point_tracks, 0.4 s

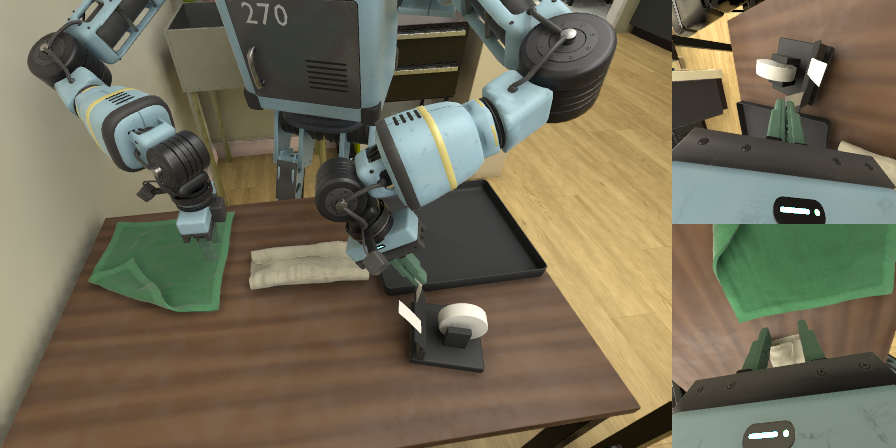R -244 44 717, 1 71 71, -12 -70 70, 38. L 133 85 596, 61 64 46, -77 34 55, 1. Base. Camera 623, -2 -71 -70
0: (194.2, 199.8, 0.632)
1: (209.7, 256.7, 0.697)
2: (213.3, 234.8, 0.738)
10: (375.1, 228.8, 0.541)
11: (410.5, 276.7, 0.602)
12: (422.1, 273.3, 0.590)
base: (0.000, 0.000, 0.000)

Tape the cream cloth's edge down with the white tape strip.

0: (194.3, 199.9, 0.633)
1: (209.7, 256.7, 0.697)
2: (213.3, 234.9, 0.738)
10: (356.3, 198.2, 0.558)
11: (391.3, 254.9, 0.606)
12: (401.3, 253.0, 0.592)
